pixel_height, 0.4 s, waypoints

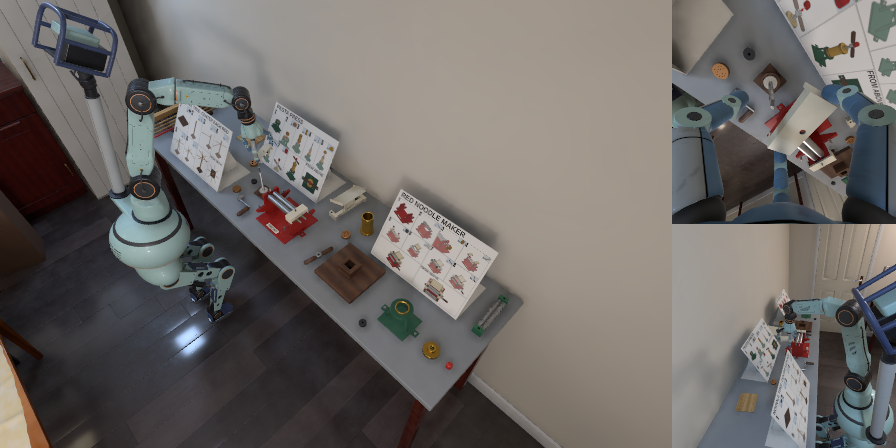R -346 1164 1414, 13 99 -1, 90 -12 -43, 94, tips 0 -53 148, 52 24 146, -51 23 147. Base. Camera 1396, -1 76 65, 100 2 0

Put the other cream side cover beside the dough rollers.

R262177189497543506485t500500500i483496499m517497499 B500500500
